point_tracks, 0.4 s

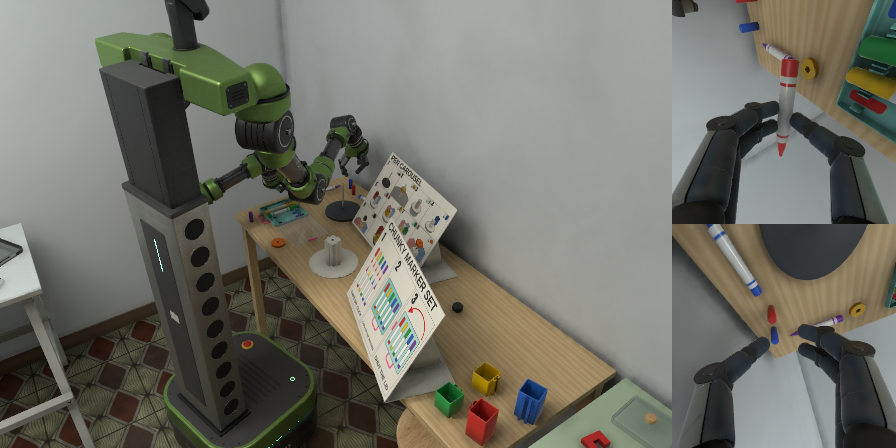R 62 -206 2175, -15 67 73, -96 7 -26, 30, tips 0 -24 145, 12 23 146, -12 23 146. L -170 -168 2180, 51 3 86, -54 79 30, 10, tips 0 15 144, 12 -13 146, -12 -13 146. Base. Camera 1169, -3 -83 -56
0: (356.3, 146.5, 2.087)
1: (357.1, 169.8, 2.182)
2: (344.7, 170.4, 2.169)
3: (0.000, -0.024, 0.145)
4: (0.012, 0.023, 0.146)
5: (-0.012, 0.023, 0.146)
10: (272.8, 177.0, 2.078)
11: (289.5, 183.1, 2.185)
12: (293.5, 176.8, 2.176)
13: (0.000, 0.015, 0.144)
14: (0.012, -0.013, 0.146)
15: (-0.012, -0.013, 0.146)
base: (0.000, 0.000, 0.000)

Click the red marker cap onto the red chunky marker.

0: (353.0, 147.9, 2.143)
1: (357.7, 173.0, 2.224)
2: (348.2, 177.2, 2.198)
10: (261.2, 175.8, 2.079)
11: (280.9, 179.5, 2.181)
12: (284.5, 177.1, 2.170)
13: (0.000, 0.003, 0.140)
14: (0.012, -0.003, 0.143)
15: (-0.012, -0.003, 0.143)
